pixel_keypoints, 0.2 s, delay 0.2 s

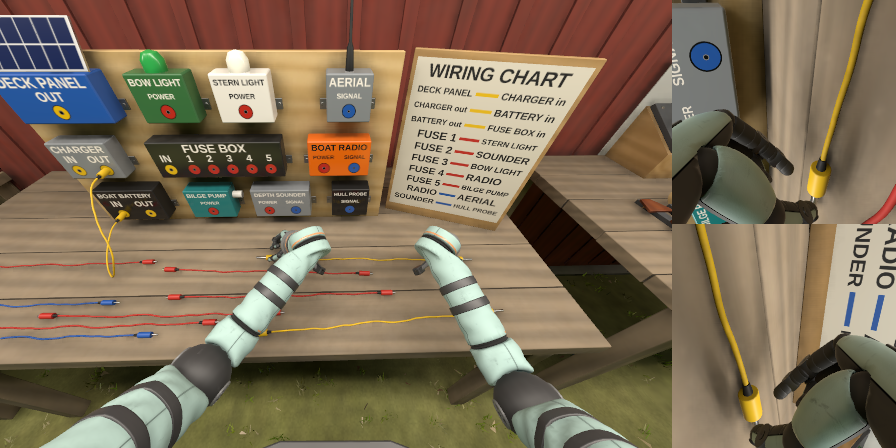R 340 86 679, 70 56 45, 9 -69 72, 15, tips 13 20 104, 13 59 106, 5 36 62. L -179 80 679, -71 54 45, 7 69 -72, 16, tips 13 -20 104, 13 -59 105, 5 -37 62. Base. Head 0 36. Camera 563, 0 -72 -69

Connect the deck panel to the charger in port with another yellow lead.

R595517526618557528616545518t500500500i500500500m500500499 L464515525437554527438542518t500500500i500500500m500500500 B500500500 E499499
